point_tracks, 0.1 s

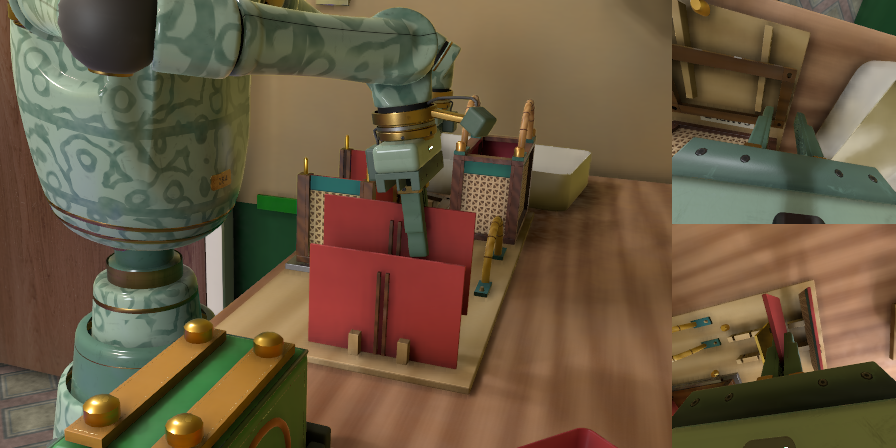R 93 22 838, 14 96 24, -34 28 -90, 3. L 175 -104 1434, -4 95 31, 34 -28 90, 30. Base. Camera 406, 3 -95 -31
0: (406.4, 136.0, 0.809)
1: (421.4, 239.6, 0.848)
2: (416.3, 245.9, 0.827)
10: (431.9, 105.4, 1.397)
11: (430.2, 165.7, 1.457)
12: (424.1, 171.3, 1.412)
base: (0.000, 0.000, 0.000)

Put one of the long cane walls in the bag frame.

0: (408.1, 88.7, 0.802)
1: (423.2, 195.9, 0.839)
2: (417.9, 200.3, 0.822)
10: (431.9, 105.5, 1.398)
11: (430.2, 165.7, 1.457)
12: (424.1, 171.3, 1.412)
